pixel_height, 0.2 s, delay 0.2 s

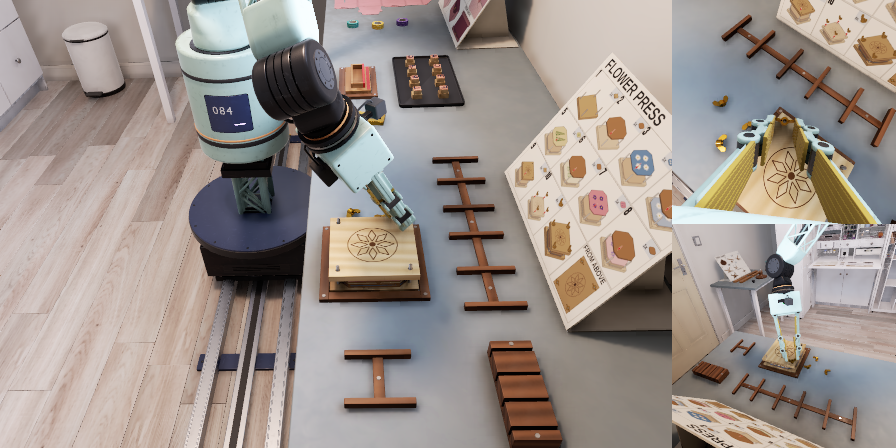R 81 596 717, 43 87 24, 49 0 -87, 31. Base. Camera 674, -3 65 76, 100 4 0

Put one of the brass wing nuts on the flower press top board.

R395211076500500500493 B500500500
